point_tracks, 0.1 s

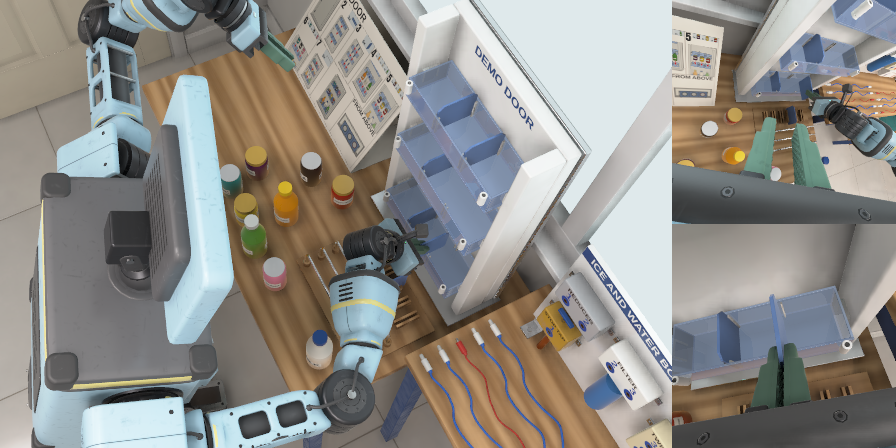R 182 50 1661, 59 3 80, 45 81 -37, 3. L -92 -307 1459, 66 50 55, 10 67 -73, 18. Base. Camera 1712, 4 -43 -90
0: (390.3, 245.8, 1.564)
1: (417.8, 242.0, 1.665)
2: (423.2, 250.8, 1.656)
10: (238.8, 17.7, 1.393)
11: (286.2, 64.5, 1.445)
12: (285.1, 54.0, 1.473)
base: (0.000, 0.000, 0.000)

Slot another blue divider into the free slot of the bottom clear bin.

0: (403.2, 239.2, 1.579)
1: (430.2, 236.2, 1.679)
2: (434.8, 243.8, 1.671)
10: (239.0, 17.6, 1.393)
11: (286.4, 64.5, 1.445)
12: (285.3, 54.0, 1.473)
